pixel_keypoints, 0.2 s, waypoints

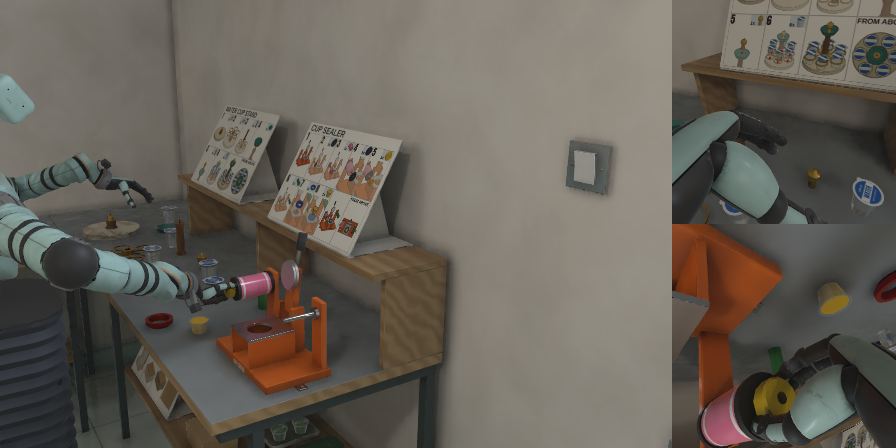R -258 160 1586, 85 -14 50, -38 50 78, 31, tips 14 16 105, 18 60 105, 3 60 105. L -596 -69 2014, 67 74 -2, -31 26 -92, 76, tips 13 5 104, 18 -83 106, 3 -84 105. Base. Camera 731, 0 -96 -27

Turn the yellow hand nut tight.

R345613500396597503390599498t500516497i499491498m500497499 L280422500296472498316460502m500500500 B500500500
